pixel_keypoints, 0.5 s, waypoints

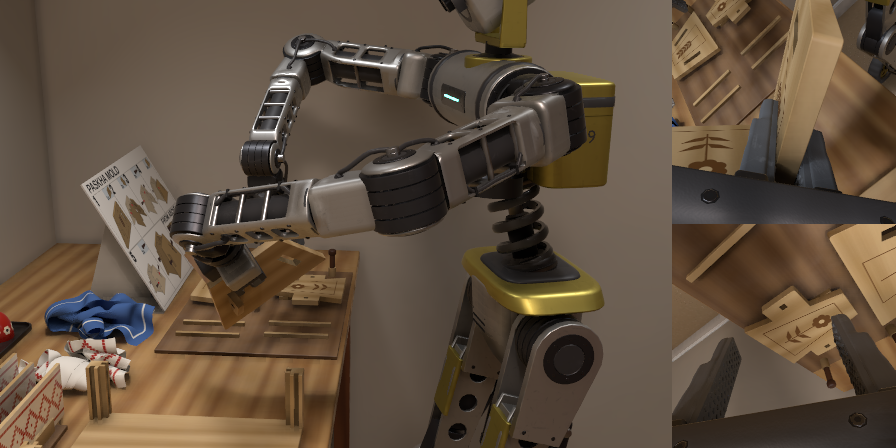R -103 47 1620, 14 78 61, -87 -19 45, 68. L -125 74 1265, 25 37 89, 52 73 -45, 11. Base. Camera 1388, 0 -96 -27

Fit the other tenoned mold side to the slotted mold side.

R452509512482570531439562517 L396538481423587487416571483 B500500500
